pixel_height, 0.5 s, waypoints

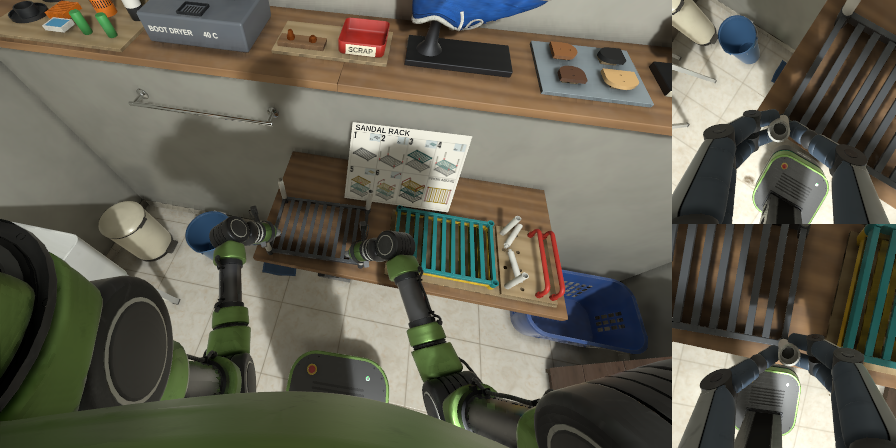R 85 861 384, 4 92 38, 99 -8 10, 8, tips 0 -11 141, 12 13 145, -12 14 145. L -239 861 438, -16 92 35, 96 6 28, 8, tips 0 11 142, 12 -13 145, -12 -15 145. Base. Camera 985, 0 87 49, 100 0 0

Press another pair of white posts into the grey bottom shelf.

R361252121498500500505t500497500i500503500m500503500 L264238114498500499505t500503500i500497500m500497500 B500500500
